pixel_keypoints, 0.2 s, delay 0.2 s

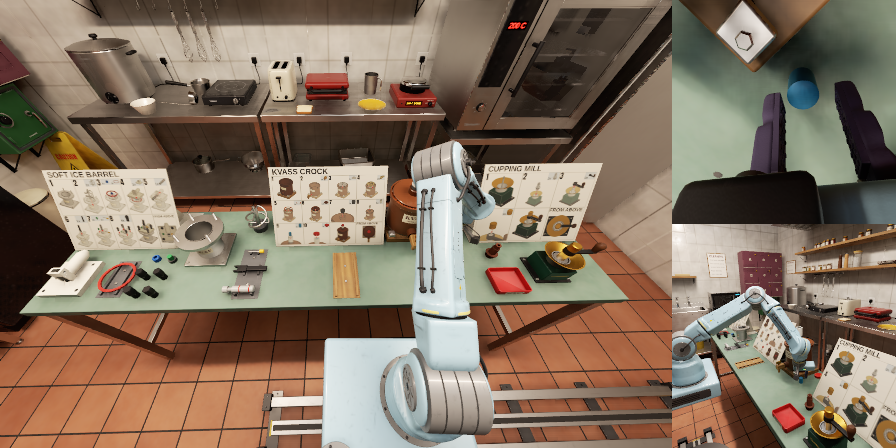R 399 41 866, -23 54 81, 49 -66 57, 33. Base. Head 0 49. Camera 721, 0 -66 -75

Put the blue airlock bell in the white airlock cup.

R621490508599522508602508507 B500500500
